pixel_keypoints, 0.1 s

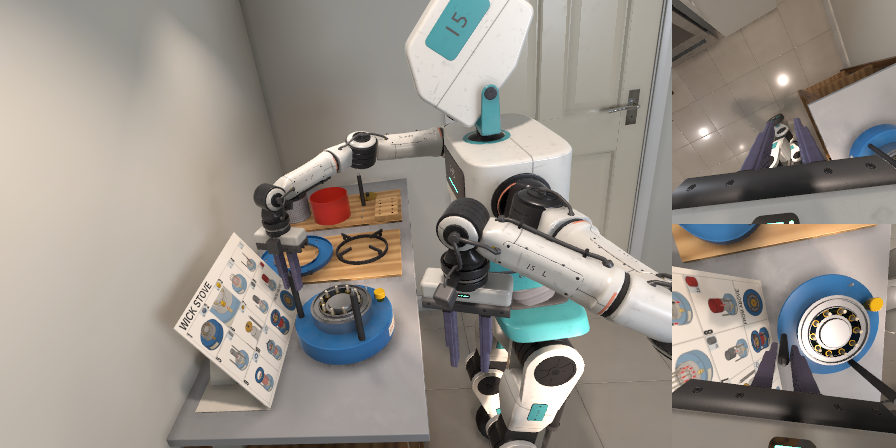R -115 161 1185, 18 87 45, 90 4 -43, 24. L 223 226 738, 17 87 45, -90 -4 43, 37. Base. Camera 829, -18 -87 -45

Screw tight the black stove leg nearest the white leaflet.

R446531499452588494462587504 L629615500
